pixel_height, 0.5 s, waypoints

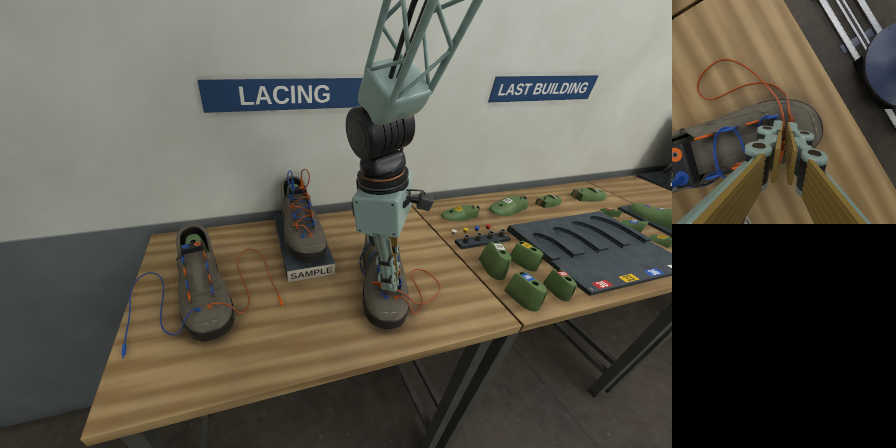R 136 481 490, 18 98 -1, -38 6 -92, 5. Camera 585, 2 56 83, 100 -3 0

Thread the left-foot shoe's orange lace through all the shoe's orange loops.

R389278105500500502515
